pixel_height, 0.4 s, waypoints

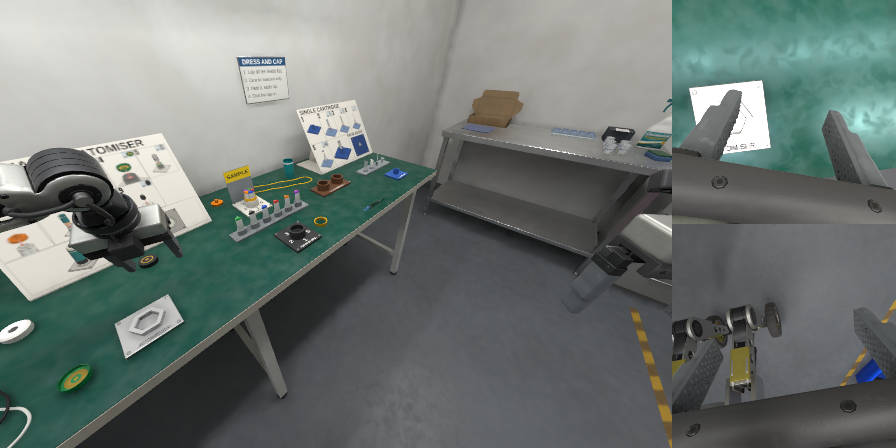R 363 248 163, 0 100 0, 99 0 -12, 110. L -359 317 316, -16 94 30, 87 0 49, 69. Base. Head 7 37. Camera 451, 0 59 80, 100 0 0

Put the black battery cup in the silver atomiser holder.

R626305203500500500500 L154257133500500500500 B611500500
